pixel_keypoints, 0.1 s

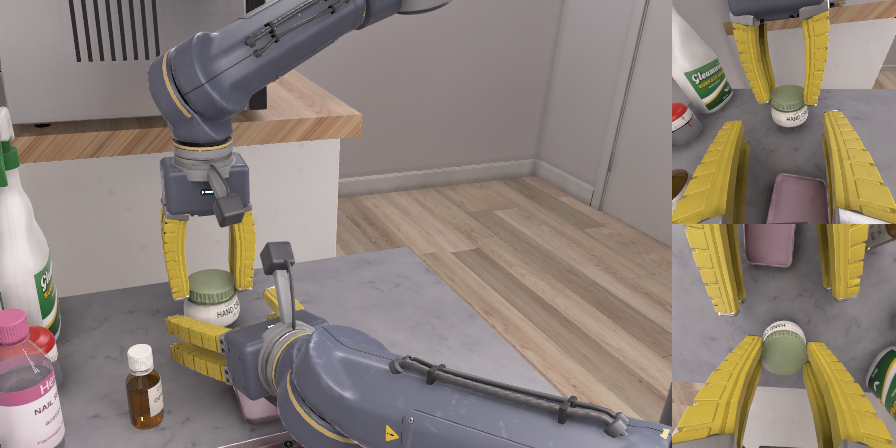R -150 71 751, -4 91 42, -94 11 -32, 52. L -122 107 701, -53 -11 84, 84 -20 51, 90. Camera 443, 3 -91 -42

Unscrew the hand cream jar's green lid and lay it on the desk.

R369426472400566471350576476 L434683517428619512341659516
